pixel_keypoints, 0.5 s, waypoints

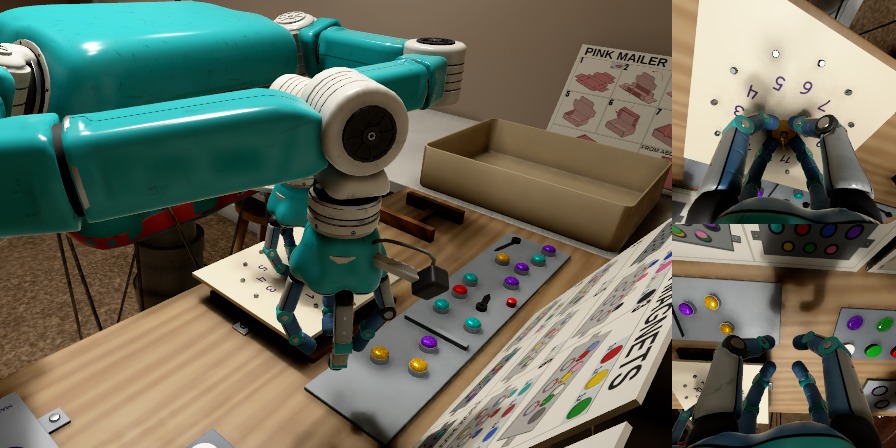R -3 110 493, -7 88 46, -99 0 -14, 31, tips 0 -22 123, 22 0 123, 0 22 123, -22 0 123. L -48 57 696, -6 89 46, -49 -43 76, 19, tips 0 15 122, 16 0 122, 0 -17 122, -17 0 122. Base. Camera 419, 6 -89 -46

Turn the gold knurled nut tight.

R505506500525671501467673500i500500500m500500500r499500501 L464437499455548504471574495t500505500i504500500m500497500r496500500 B500500500
